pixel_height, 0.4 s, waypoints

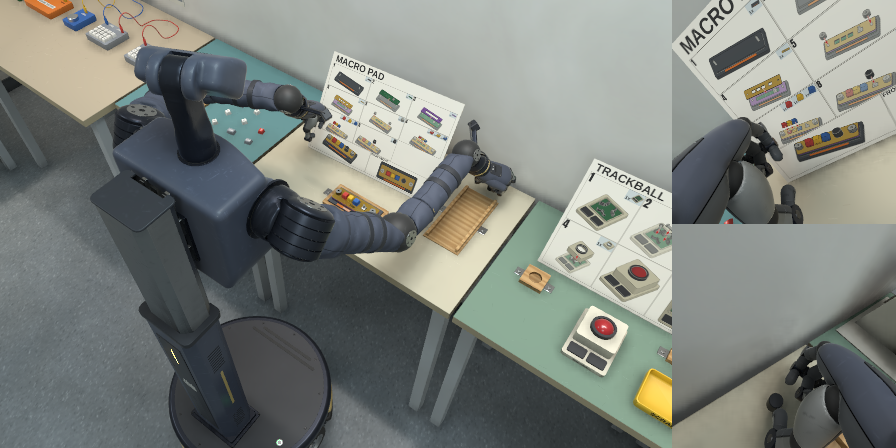R 444 1211 1104, 5 95 31, 99 0 -15, 17, tips 17 24 106, 17 69 108, 7 43 74, -10 40 66, -22 39 59. L -65 1123 1226, 0 100 0, -47 0 -88, 17, tips 17 -24 107, 17 -69 108, 7 -43 74, -10 -41 66, -21 -39 59. Base. Camera 1236, -1 78 62, 100 1 0

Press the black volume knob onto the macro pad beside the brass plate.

R490188001500500500495t500502500i500498500m500500500r500500501l500500501 L315132113500500500501t500500500i500500500m500500500r500500500l501500500 B500500500
